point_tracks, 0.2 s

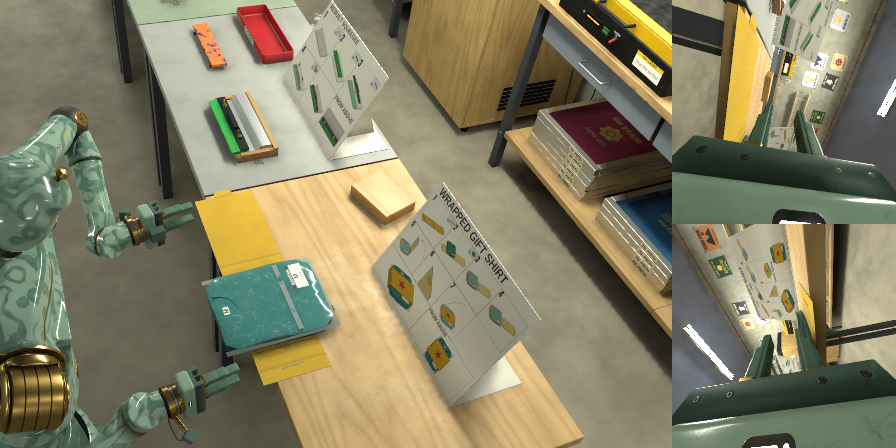R -218 320 1549, 86 -31 40, -9 68 72, 31. L -368 -28 1811, 83 -33 44, 9 -71 -70, 30. Base. Camera 1409, 10 -69 -72
0: (178.6, 396.4, 1.500)
1: (232.0, 367.0, 1.530)
2: (232.2, 379.8, 1.567)
10: (140.8, 227.8, 1.758)
11: (186.3, 204.4, 1.794)
12: (187.3, 218.9, 1.829)
base: (0.000, 0.000, 0.000)

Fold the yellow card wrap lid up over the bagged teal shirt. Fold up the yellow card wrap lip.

0: (182.5, 387.7, 1.499)
1: (238.8, 364.8, 1.520)
2: (238.6, 377.7, 1.557)
10: (141.0, 227.8, 1.758)
11: (186.5, 204.5, 1.794)
12: (187.5, 219.0, 1.829)
